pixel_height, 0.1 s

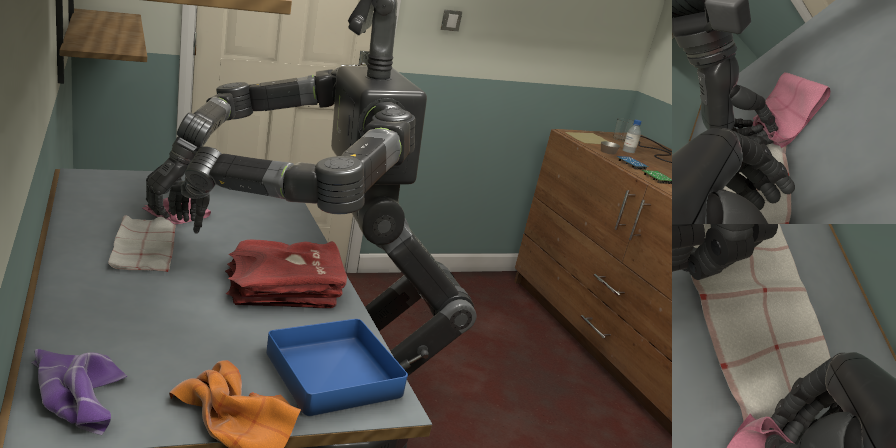R -333 753 1680, 7 97 23, -70 21 -68, 1, tips 16 41 122, 21 57 125, 4 57 125, -13 55 122, -28 57 109. L -245 707 1536, -4 99 11, 42 11 -90, 36, tips 15 -21 125, 21 -72 125, 4 -73 125, -12 -73 121, -27 -75 109. Base. Camera 784, 5 40 92, 99 -13 0

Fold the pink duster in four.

R165211030491500505514t498489502i500507501m500506501r500509500l500507500 L188222076500500500500t500500499i500500500m500500500r500500500l500500500 B500500500
